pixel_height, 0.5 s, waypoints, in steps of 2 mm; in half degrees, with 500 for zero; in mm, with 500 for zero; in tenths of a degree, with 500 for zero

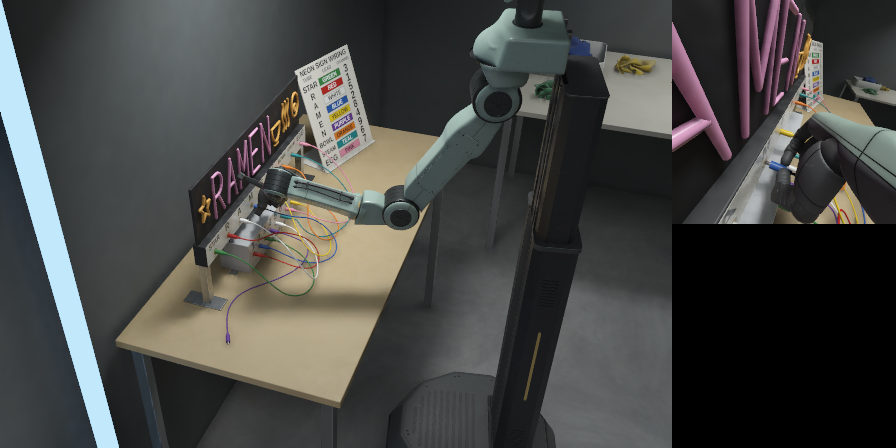R -222 1297 1869, -39 90 17, 33 -3 94, 0, tips 23 41 128, 25 66 131, 8 53 78, -13 51 69. Base. Camera 2305, 0 59 81, 100 0 0

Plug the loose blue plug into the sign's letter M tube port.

R260208504500500500500t501503499i501497498m500500500r500500500 B500500500
